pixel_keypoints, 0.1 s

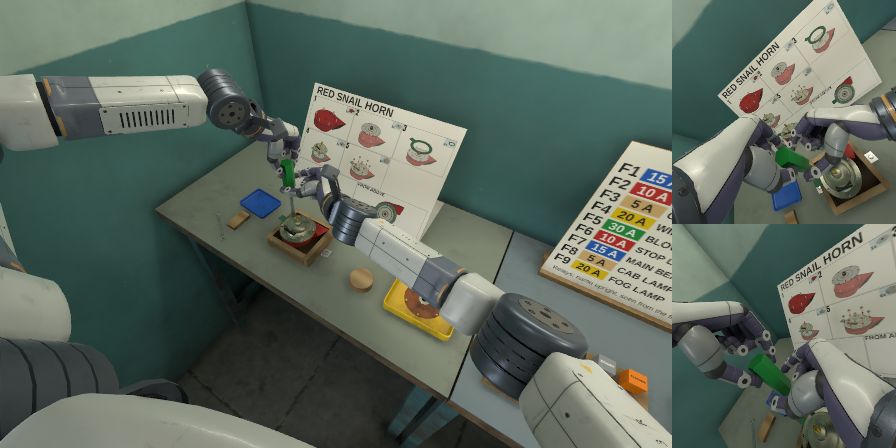R -104 -96 734, -88 -5 46, 37 -69 62, 22, tips 15 21 125, 15 73 125, 7 44 74, -10 40 66, -21 40 59. L -110 -126 705, 0 67 74, -59 60 -54, 12, tips 16 -27 124, 15 -62 125, 6 -45 63, -10 -42 56, -22 -41 51. Base. Head 24 48. Camera 646, 0 -67 -74

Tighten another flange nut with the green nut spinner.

R500437500449447497460428503t500499500i500500500m499500500l500500500 L443341501446417508454412494t500486496i502513496m500500500r500500500l500500500 B500500500 E499500
